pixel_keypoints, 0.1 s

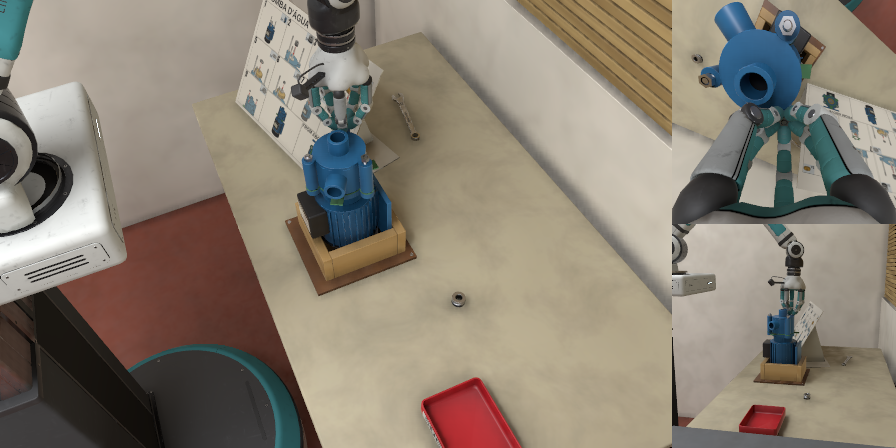R 12 -182 1031, 7 67 74, 2 -74 67, 11, tips 0 -13 147, 13 -4 147, 8 11 147, -7 11 147, -13 -4 147. Base. Camera 973, -8 -62 -78

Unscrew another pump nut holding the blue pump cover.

R501254500508348504503339496t500505498i495500498m498496498r503496498l505502497 B500500500
